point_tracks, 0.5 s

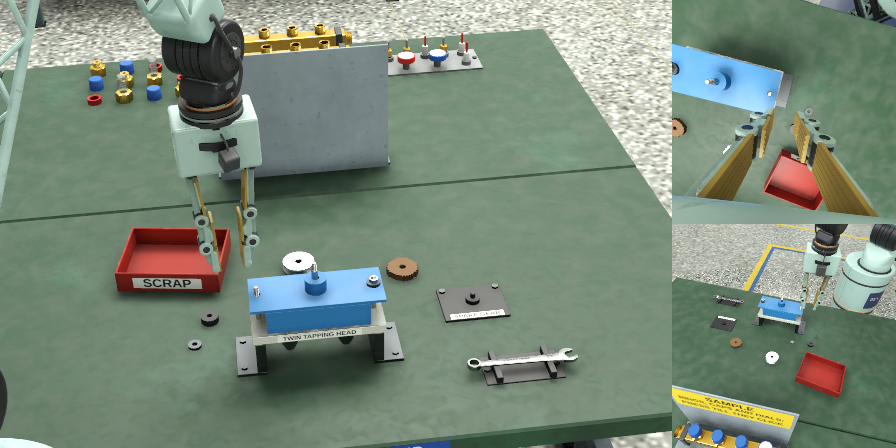R -162 41 1622, 5 82 56, -97 17 -16, 34. Base. Camera 1137, -3 -82 -57
0: (220.0, 183.5, 1.555)
1: (246.1, 247.2, 1.627)
2: (211.0, 253.2, 1.618)
base: (0.000, 0.000, 0.000)

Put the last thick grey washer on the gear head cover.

0: (183.4, 234.1, 1.609)
1: (207.0, 290.9, 1.687)
2: (176.1, 303.0, 1.664)
